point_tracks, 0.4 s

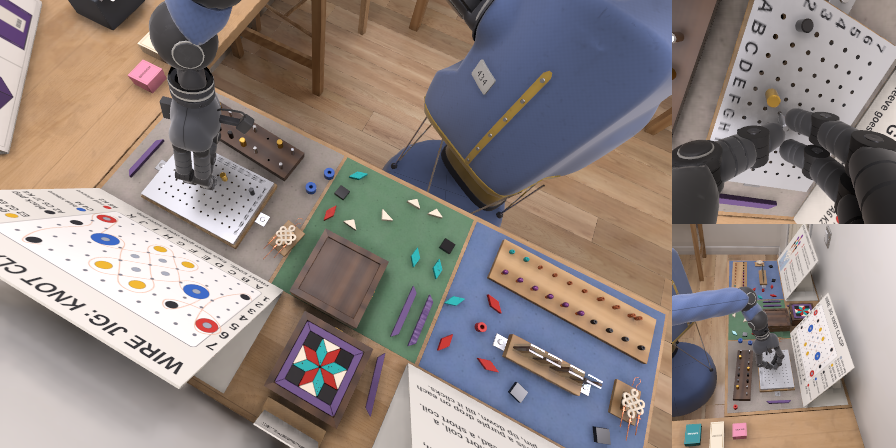R -245 -98 632, -23 49 84, -11 84 -53, 0, tips 0 -11 176, 15 10 178, -15 7 177. Base. Camera 634, 6 -34 -94
0: (196.8, 122.8, 0.531)
1: (205.4, 166.3, 0.637)
2: (202.1, 174.5, 0.627)
3: (0.000, -0.011, 0.176)
4: (0.015, 0.010, 0.178)
5: (-0.015, 0.007, 0.177)
base: (0.000, 0.000, 0.000)

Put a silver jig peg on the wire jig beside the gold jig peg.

0: (197.2, 124.0, 0.534)
1: (205.8, 167.2, 0.639)
2: (202.4, 175.3, 0.629)
3: (0.000, -0.008, 0.175)
4: (0.015, 0.008, 0.177)
